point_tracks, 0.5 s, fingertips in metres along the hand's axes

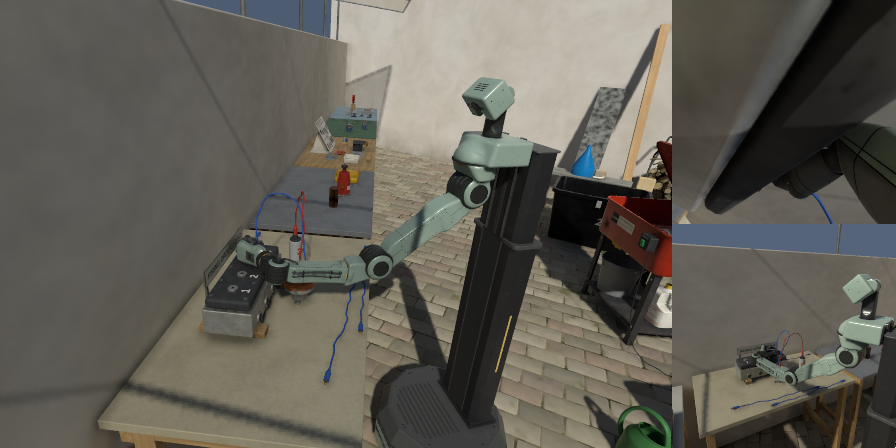R -302 74 1485, 4 -38 92, -100 -7 1, 9, tips 19 41 148, 31 69 150, 7 69 149, -13 52 67. Base. Camera 870, 4 -91 -40
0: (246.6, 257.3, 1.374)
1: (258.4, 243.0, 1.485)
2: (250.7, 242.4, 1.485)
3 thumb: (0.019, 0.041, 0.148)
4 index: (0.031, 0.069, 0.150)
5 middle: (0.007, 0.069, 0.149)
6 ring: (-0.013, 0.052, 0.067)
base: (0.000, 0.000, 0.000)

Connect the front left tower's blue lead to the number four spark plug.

0: (247.2, 261.0, 1.379)
1: (257.8, 246.4, 1.490)
2: (252.5, 246.0, 1.490)
3 thumb: (0.024, 0.079, 0.131)
4 index: (0.027, 0.049, 0.141)
5 middle: (0.007, 0.051, 0.140)
